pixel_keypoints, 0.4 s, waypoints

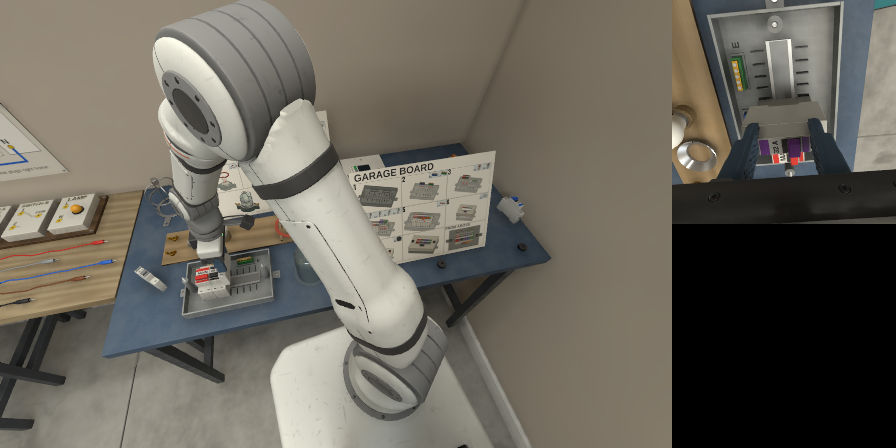R -290 89 711, -8 62 78, 22 77 -59, 44. Base. Head -19 53. Camera 758, 0 -60 -80

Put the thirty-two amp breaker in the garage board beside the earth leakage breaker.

R381528562392552549392578560
